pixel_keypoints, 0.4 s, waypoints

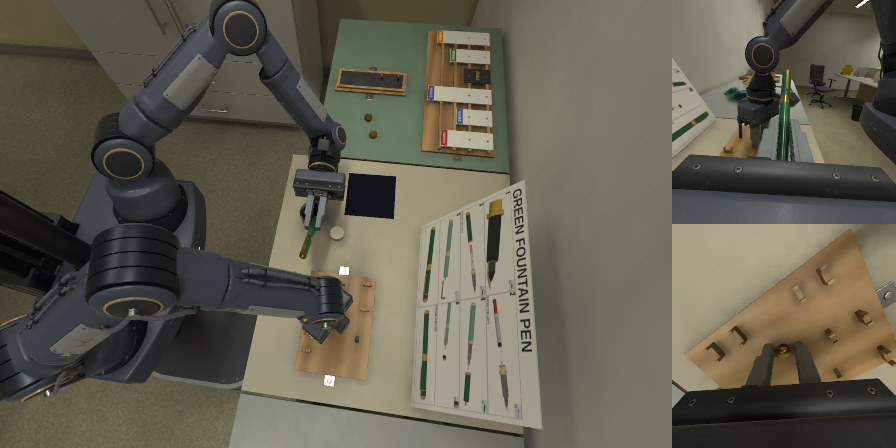R -12 224 858, 4 41 91, 61 -73 30, 26. L -49 -1 802, -13 90 -41, -99 -11 9, 13. Base. Camera 895, -4 -41 -91

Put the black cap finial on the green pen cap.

R491629499490653502498637497 L485427500470497500483499500 B500500500
